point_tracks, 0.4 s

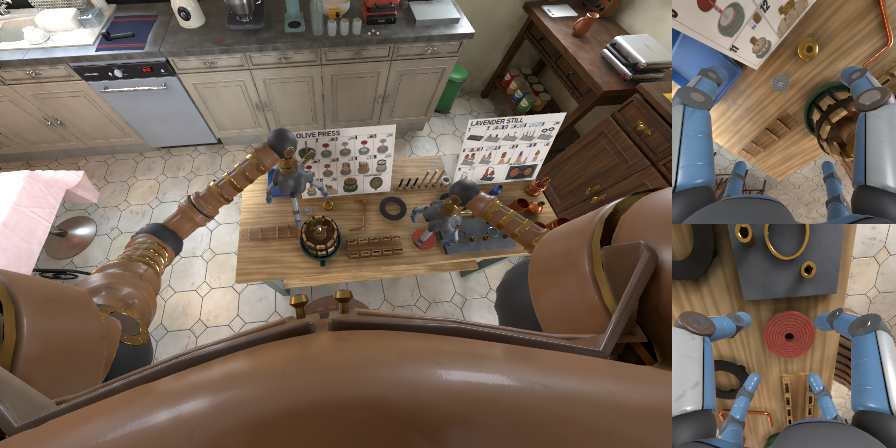R 382 27 944, 0 42 91, -69 66 -30, 124, tips 0 -73 179, 70 0 179, 0 70 179, -70 0 179. L -149 -103 895, 0 42 91, 99 -10 5, 195, tips 0 110 179, 110 0 179, 0 -110 179, -110 0 179. Base. Camera 1743, 0 -42 -91
0: (440.5, 216.4, 0.835)
1: (438.1, 218.0, 0.966)
2: (418.2, 241.5, 0.922)
3: (0.000, -0.073, 0.179)
4: (0.070, 0.000, 0.179)
5: (0.000, 0.070, 0.179)
6: (-0.070, 0.000, 0.179)
10: (291.4, 178.0, 0.786)
11: (324.3, 194.0, 0.900)
12: (268.7, 199.1, 0.890)
13: (0.000, 0.110, 0.179)
14: (0.110, 0.000, 0.179)
15: (0.000, -0.110, 0.179)
16: (-0.110, 0.000, 0.179)
base: (0.000, 0.000, 0.000)

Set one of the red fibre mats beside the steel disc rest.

0: (439.2, 220.5, 0.851)
1: (435.5, 221.2, 0.982)
2: (418.9, 245.3, 0.937)
3: (0.000, -0.069, 0.179)
4: (0.069, 0.000, 0.179)
5: (0.000, 0.069, 0.179)
6: (-0.069, 0.000, 0.179)
10: (291.4, 178.0, 0.787)
11: (324.3, 194.0, 0.900)
12: (268.7, 199.2, 0.891)
